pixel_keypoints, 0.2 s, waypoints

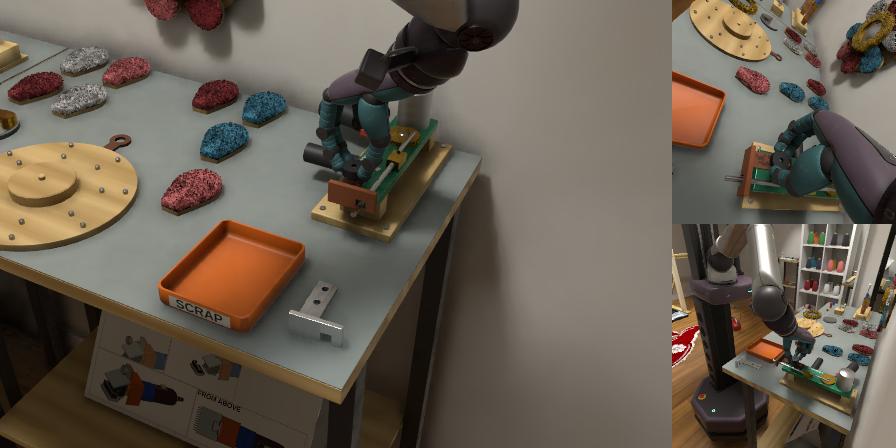R 19 -67 825, -4 80 60, -73 -43 53, 18, tips 16 30 124, 23 62 124, 6 63 125, -10 43 55, -22 42 51. Base. Camera 519, 4 -80 -60

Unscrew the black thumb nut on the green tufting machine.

R525256501528408511508404490t497516495i499495499m500493497r500500500l501499501 B500500500
